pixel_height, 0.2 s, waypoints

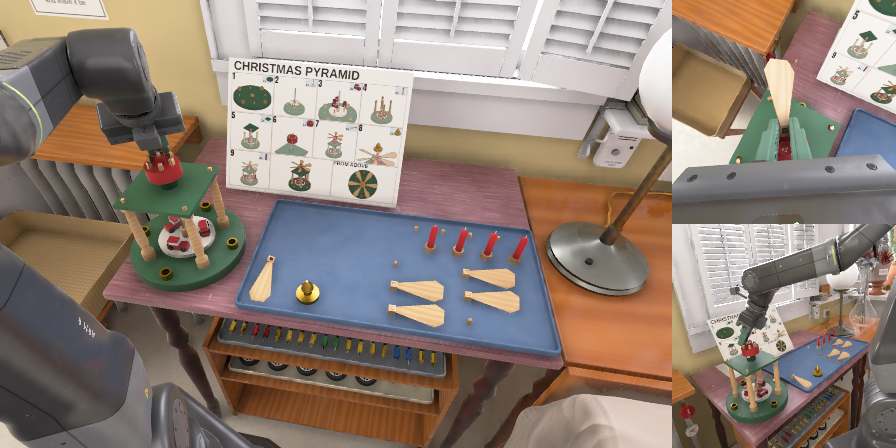R -307 403 594, -17 86 48, 93 -1 36, 12. Base. Camera 643, 1 70 71, 100 -1 0

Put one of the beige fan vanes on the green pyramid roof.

R157146240500500500515 B500500500
